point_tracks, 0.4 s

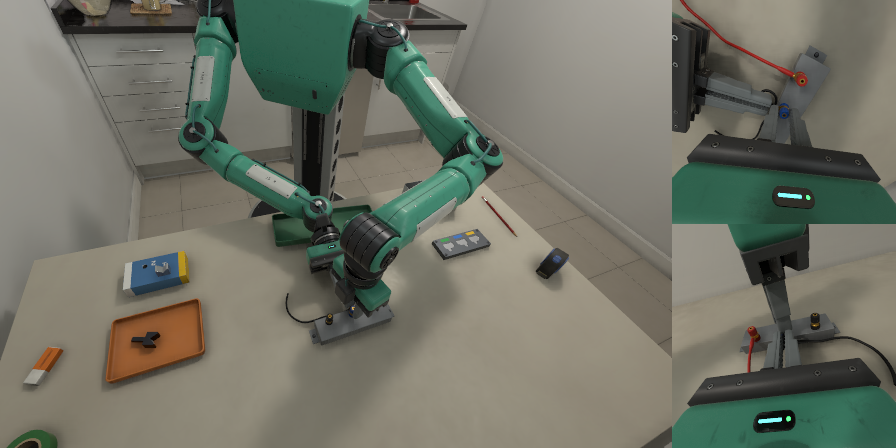R 23 152 645, 32 84 -44, -94 22 -27, 5. L 36 170 615, -7 68 73, 58 62 -52, 18. Camera 608, 9 -69 -72
0: (328.0, 245.0, 0.697)
1: (351.0, 292.3, 0.648)
2: (340.2, 295.7, 0.642)
10: (360.8, 273.3, 0.528)
11: (358.6, 313.6, 0.605)
12: (347.2, 299.4, 0.625)

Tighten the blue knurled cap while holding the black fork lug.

0: (328.1, 245.0, 0.697)
1: (350.2, 292.6, 0.647)
2: (341.3, 295.3, 0.642)
10: (360.9, 273.6, 0.528)
11: (356.3, 310.8, 0.609)
12: (349.6, 302.5, 0.621)
